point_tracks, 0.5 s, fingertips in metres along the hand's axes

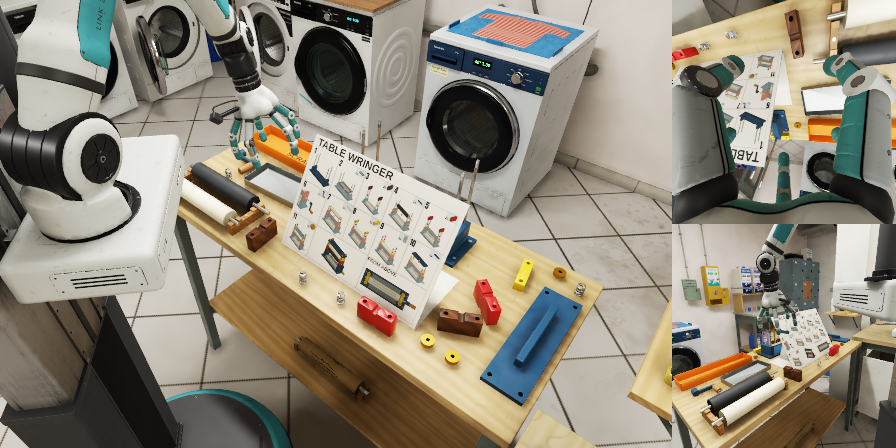R -159 -184 1145, 23 80 55, 28 -60 75, 138, tips 0 -77 147, 73 -24 147, 45 62 147, -45 62 147, -73 -24 147. Base. Camera 879, -1 -75 -67
0: (252.3, 98.7, 1.079)
1: (255.4, 162.7, 1.086)
2: (280.6, 131.1, 1.205)
3 thumb: (0.000, -0.077, 0.147)
4 index: (0.073, -0.024, 0.147)
5 middle: (0.045, 0.062, 0.147)
6 ring: (-0.045, 0.062, 0.147)
7 little: (-0.073, -0.024, 0.147)
base: (0.000, 0.000, 0.000)

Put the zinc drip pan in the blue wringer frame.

0: (262.3, 115.5, 1.218)
1: (255.0, 171.5, 1.243)
2: (289.4, 141.5, 1.342)
3 thumb: (0.000, -0.078, 0.147)
4 index: (0.074, -0.024, 0.147)
5 middle: (0.046, 0.062, 0.147)
6 ring: (-0.046, 0.062, 0.147)
7 little: (-0.074, -0.024, 0.147)
